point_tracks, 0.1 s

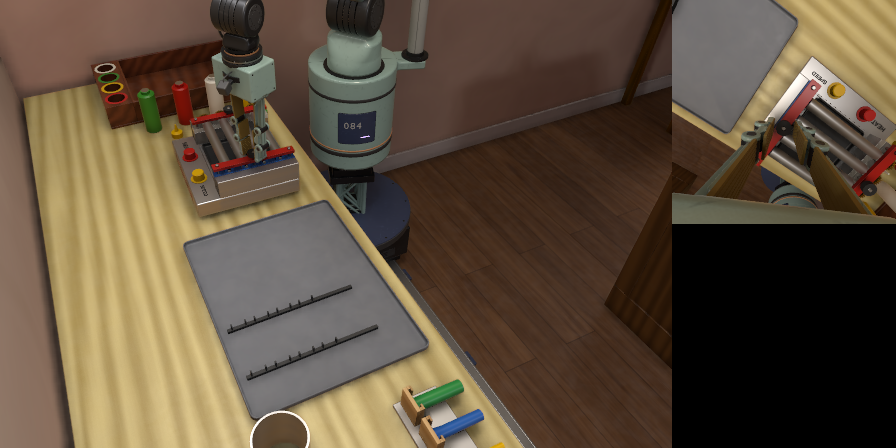R -207 -189 1414, -1 73 68, -79 -42 44, 38. Base. Camera 980, 0 -73 -68
0: (246.9, 104.4, 1.332)
1: (260.2, 151.0, 1.401)
2: (243.1, 142.5, 1.427)
base: (0.000, 0.000, 0.000)

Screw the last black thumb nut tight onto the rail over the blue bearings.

0: (246.8, 104.3, 1.332)
1: (262.4, 148.8, 1.408)
2: (240.8, 144.5, 1.420)
